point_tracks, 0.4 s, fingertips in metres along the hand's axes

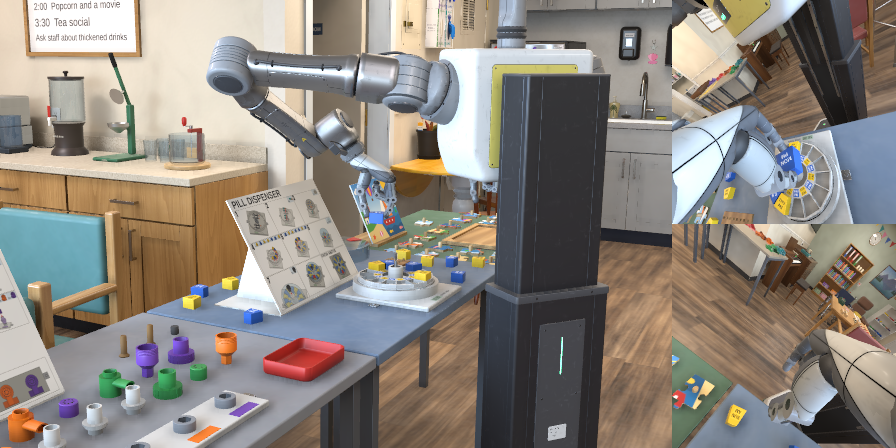R 437 -71 2397, 0 98 19, 92 8 -39, 35, tips 13 15 134, 16 86 135, 7 47 80, -11 43 71. L 102 -29 2071, -2 98 18, -100 -3 8, 18, tips 15 -26 134, 17 -72 135, 7 -48 68, -11 -46 60. Base. Camera 600, 0 -98 -20
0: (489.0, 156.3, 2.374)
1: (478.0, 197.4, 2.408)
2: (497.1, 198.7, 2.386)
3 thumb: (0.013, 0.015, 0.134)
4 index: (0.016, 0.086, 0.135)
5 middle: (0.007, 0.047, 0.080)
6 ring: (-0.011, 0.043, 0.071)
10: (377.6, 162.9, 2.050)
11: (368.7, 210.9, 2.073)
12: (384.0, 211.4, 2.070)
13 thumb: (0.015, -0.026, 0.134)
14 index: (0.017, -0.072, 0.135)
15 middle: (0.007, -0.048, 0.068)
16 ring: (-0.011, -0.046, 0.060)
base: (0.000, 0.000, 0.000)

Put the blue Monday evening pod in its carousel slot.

0: (489.5, 156.4, 2.375)
1: (478.4, 197.6, 2.409)
2: (497.5, 198.8, 2.387)
6 ring: (-0.011, 0.044, 0.071)
10: (419.0, 197.8, 2.104)
11: (413.4, 244.3, 2.128)
12: (422.3, 244.4, 2.127)
13 thumb: (0.015, -0.038, 0.131)
14 index: (0.018, -0.061, 0.132)
16 ring: (-0.011, -0.046, 0.061)
